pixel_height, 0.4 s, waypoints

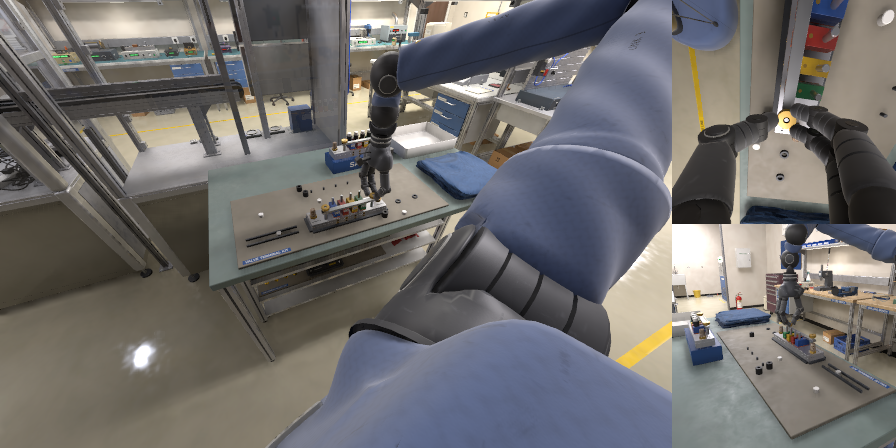R 131 479 649, 1 100 0, -45 0 89, 14, tips 0 -19 176, 15 17 177, -15 19 177. Base. Head -48 44. Camera 585, 0 70 72, 100 0 0

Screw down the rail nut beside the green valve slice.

R373192105500506500501t500499500i500500500m500501500 B500500500 E500500
